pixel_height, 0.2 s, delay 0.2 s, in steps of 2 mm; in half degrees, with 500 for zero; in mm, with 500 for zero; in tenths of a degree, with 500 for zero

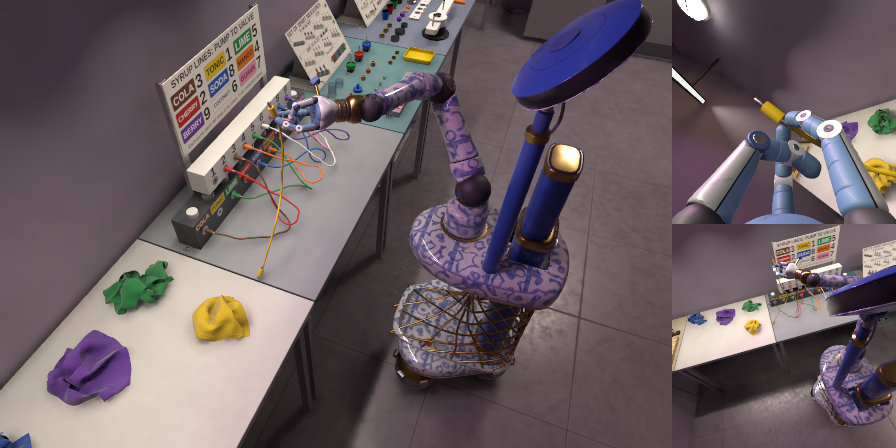R -152 741 1042, -93 -14 -33, -14 99 -4, 16, tips 0 28 100, 10 4 147, -9 4 147. Base. Camera 2169, -1 74 67, 100 1 0

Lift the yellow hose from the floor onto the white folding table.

R279143671505498487485t500500500i489498495m511499495 B500500500
